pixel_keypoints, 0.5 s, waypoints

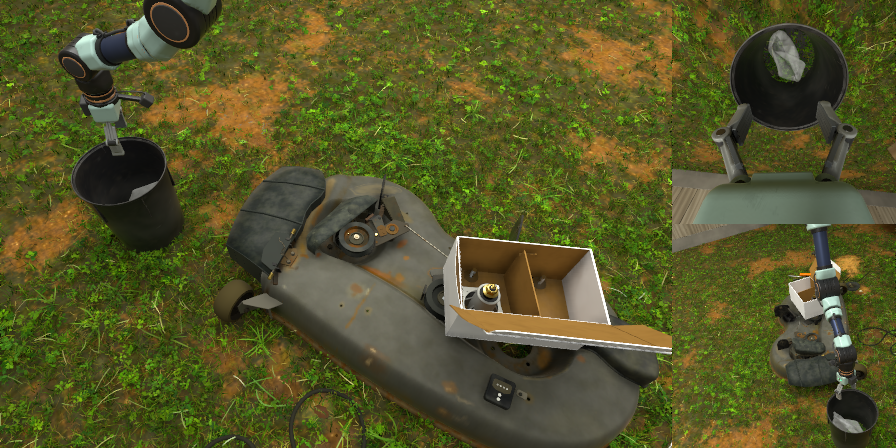R -530 -210 1090, -10 54 83, 18 84 -52, 81. Base. Camera 1158, 1 -57 -82

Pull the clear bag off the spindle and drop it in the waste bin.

R255280446280319457275369443 B500500500
